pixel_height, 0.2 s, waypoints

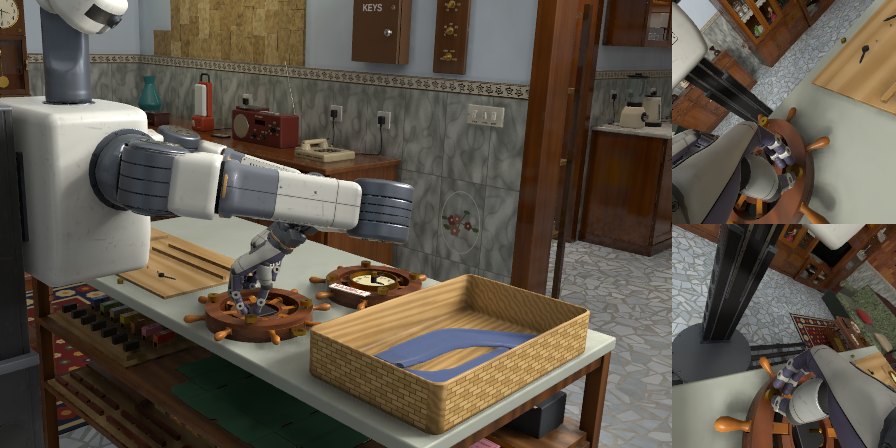R -153 528 1369, 0 100 0, -100 0 0, 7, tips 16 36 125, 24 59 126, 6 57 125, -10 40 66, -21 39 59. L -137 529 1568, 0 100 0, 87 0 50, 9, tips 14 -36 124, 23 -57 125, 7 -62 127, -10 -40 66, -22 -39 60. Base. Camera 599, 1 25 97, 100 -3 0

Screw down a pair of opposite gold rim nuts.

R249306071500446500501t500500500i500500500m500501500r500500500l500500500 L266275069500446500499t501500500i500500500m500504498r500500500l501500499 B500500500
